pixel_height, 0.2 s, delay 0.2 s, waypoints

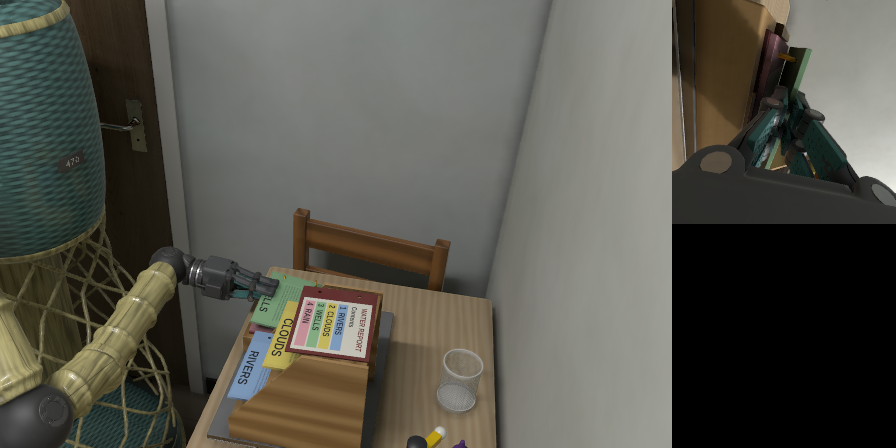R -107 884 1080, 98 10 -18, 10 -99 -1, 5. Camera 974, 3 55 84, 100 -5 0

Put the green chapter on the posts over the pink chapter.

R268289090502500510495
